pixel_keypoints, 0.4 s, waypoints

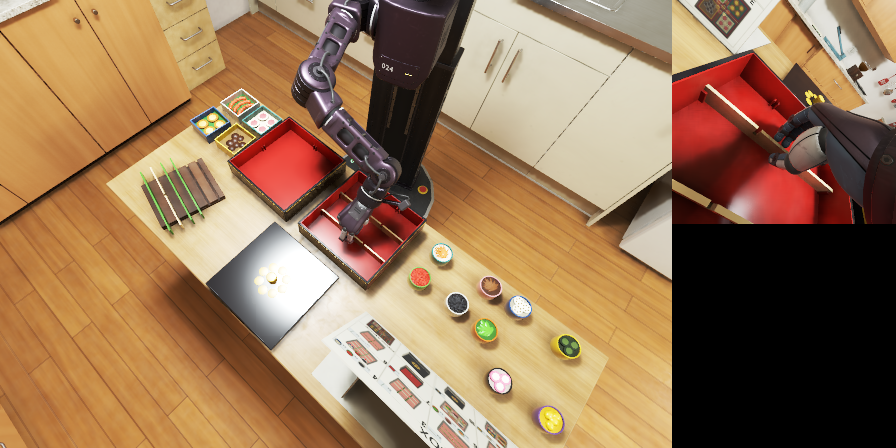R 44 29 935, -7 45 89, -69 62 -37, 16, tips 13 25 105, 20 54 105, 5 54 106, -8 35 51, -18 33 46. Base. Camera 879, 2 -46 -89

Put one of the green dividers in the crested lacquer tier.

R522477483522502486510518483t500499500i500501500m500501500r499500503l501499502
